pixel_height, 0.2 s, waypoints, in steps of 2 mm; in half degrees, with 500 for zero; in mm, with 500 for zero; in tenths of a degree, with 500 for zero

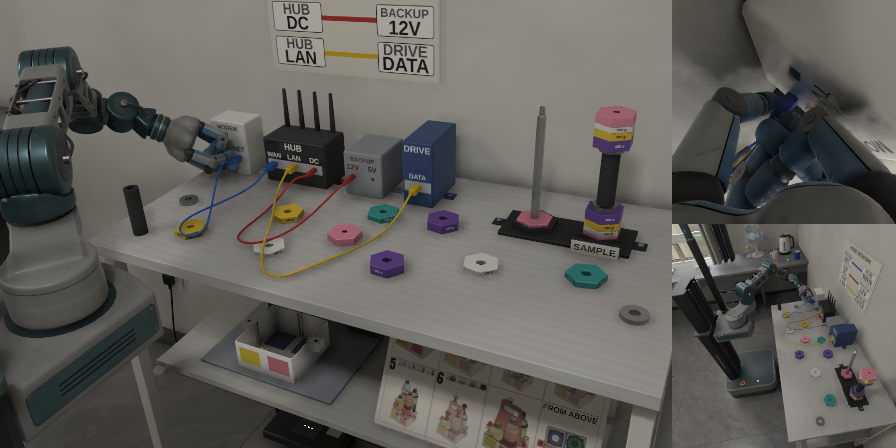R -275 588 1464, 86 50 6, 50 -85 -18, 0, tips 0 -20 160, -23 0 90, 0 -17 118, 9 0 141. Base. Camera 1442, -3 47 88, 100 7 0

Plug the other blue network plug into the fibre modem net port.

R234157427501500500500t500530482i499500508m500492485r490500509 B500500500
